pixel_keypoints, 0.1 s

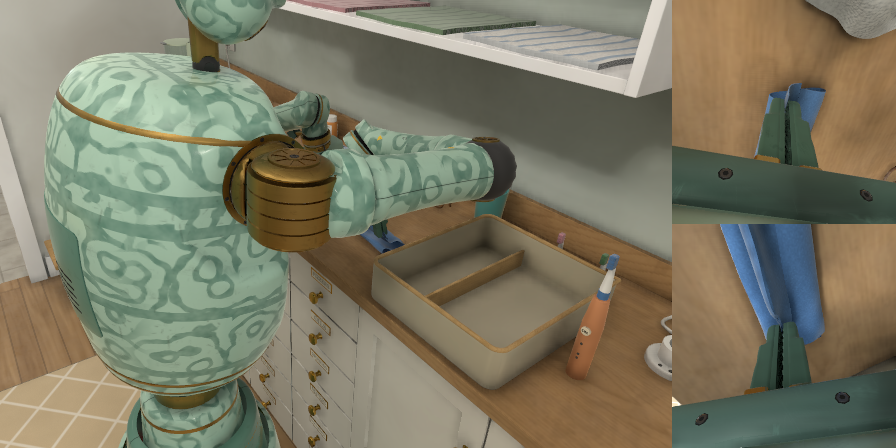R 95 13 1115, 17 80 58, 85 -41 31, 2. L -23 -86 1279, 16 80 58, 85 -41 33, 2. Base. Camera 600, 3 -87 -49

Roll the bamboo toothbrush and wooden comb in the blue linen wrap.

R529443497533517497544508499 L476387498491447499481454498 B500500500
